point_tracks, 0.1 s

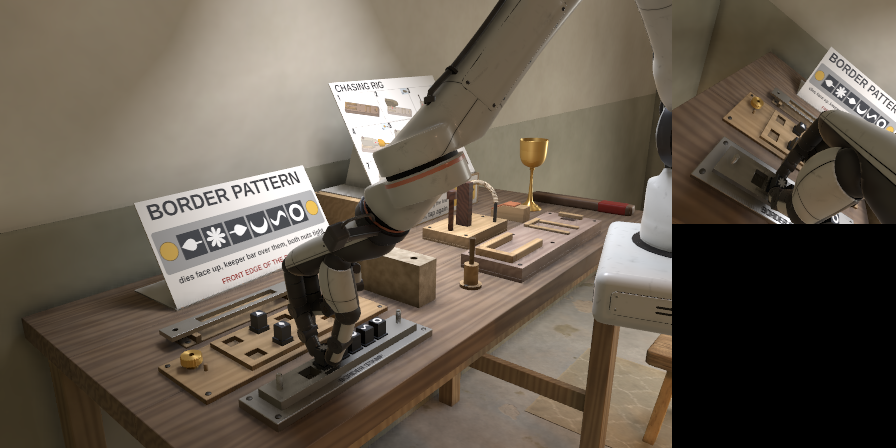R -17 161 733, 2 95 30, -71 -20 68, 3, tips 21 49 176, 22 82 178, 10 64 89, -14 60 80, -31 59 72. Base. Camera 413, -3 -96 -29
0: (320.3, 260.5, 0.697)
1: (328.6, 349.0, 0.725)
2: (316.3, 342.8, 0.741)
3: (0.021, 0.049, 0.176)
4: (0.022, 0.082, 0.178)
5: (0.010, 0.064, 0.089)
6: (-0.014, 0.060, 0.080)
7: (-0.031, 0.059, 0.072)
base: (0.000, 0.000, 0.000)

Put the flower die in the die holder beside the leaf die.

0: (320.3, 261.0, 0.698)
1: (327.8, 349.0, 0.727)
2: (317.2, 343.6, 0.741)
3: (0.021, 0.053, 0.175)
4: (0.022, 0.079, 0.177)
7: (-0.030, 0.059, 0.072)
